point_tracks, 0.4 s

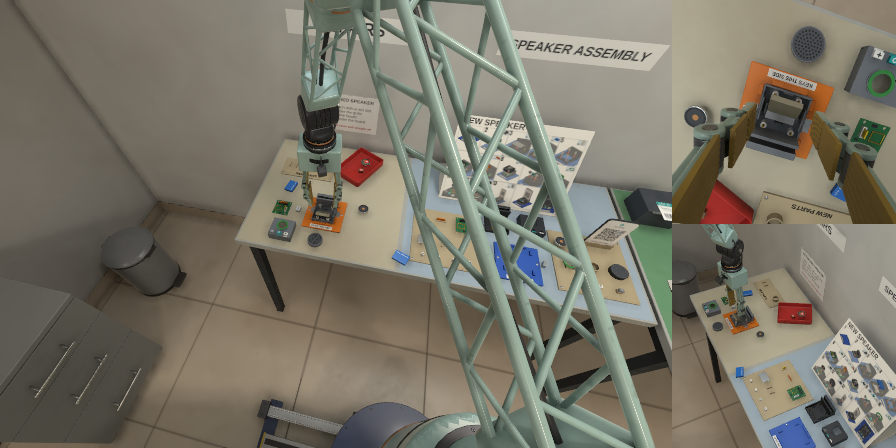R -44 -83 1034, 0 58 82, -100 -4 3, 70. Base. Camera 901, 0 -58 -81
0: (320.5, 172.4, 0.936)
1: (335.3, 198.5, 1.033)
2: (308.5, 197.4, 1.036)
base: (0.000, 0.000, 0.000)

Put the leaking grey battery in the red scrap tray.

0: (320.8, 184.0, 0.973)
1: (334.8, 210.0, 1.065)
2: (309.6, 205.5, 1.077)
